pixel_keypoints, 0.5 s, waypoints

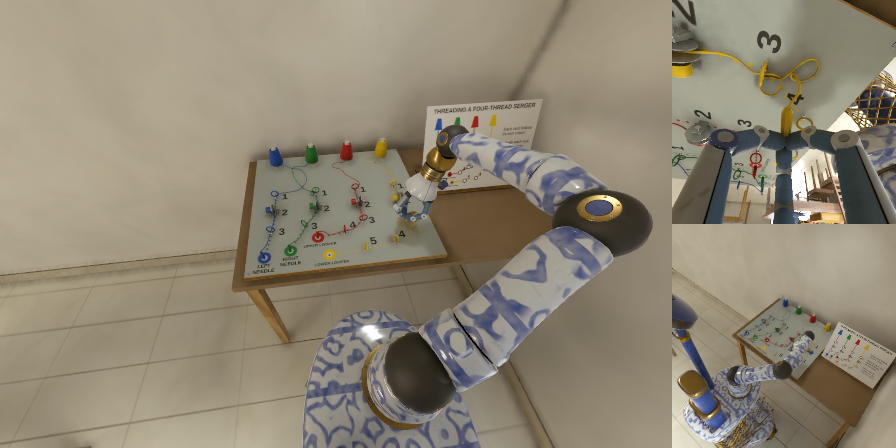R 208 -26 750, -29 70 65, -5 67 -74, 0, tips 0 -7 133, 7 6 133, -7 4 133. Base. Head -6 51. Camera 1426, 0 -62 -78

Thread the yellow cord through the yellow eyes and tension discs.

R573440546554481542556489534t500502498i497499498m504498497 B500500500 E501500
